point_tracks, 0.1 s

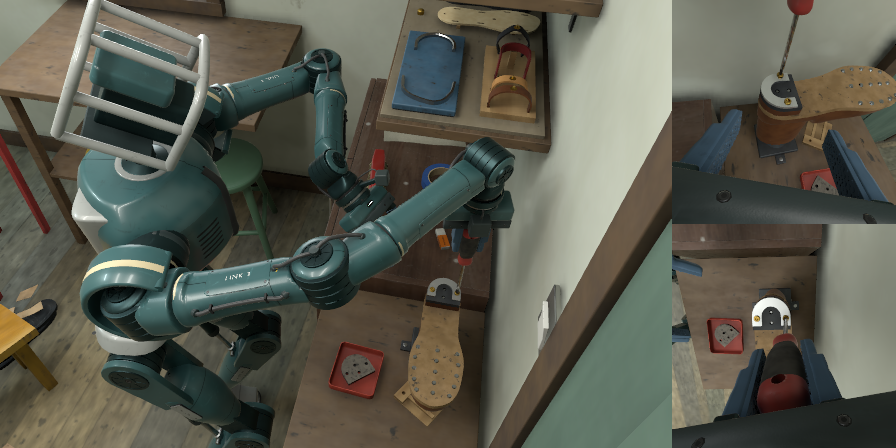R 237 36 1055, 2 62 78, 100 -1 -2, 32. L 126 45 1159, 68 72 13, -56 63 -54, 76. Base. Camera 1186, 0 -65 -76
0: (478.0, 199.3, 0.962)
1: (452.3, 243.0, 1.056)
2: (481.1, 242.9, 1.055)
10: (357.9, 201.6, 1.143)
11: (386.2, 261.9, 1.133)
12: (410.6, 230.3, 1.185)
base: (0.000, 0.000, 0.000)

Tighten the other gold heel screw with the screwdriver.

0: (475.9, 200.1, 0.963)
1: (461.2, 241.5, 1.060)
2: (471.6, 245.8, 1.053)
10: (358.0, 201.5, 1.143)
11: (386.3, 261.8, 1.133)
12: (410.7, 230.3, 1.185)
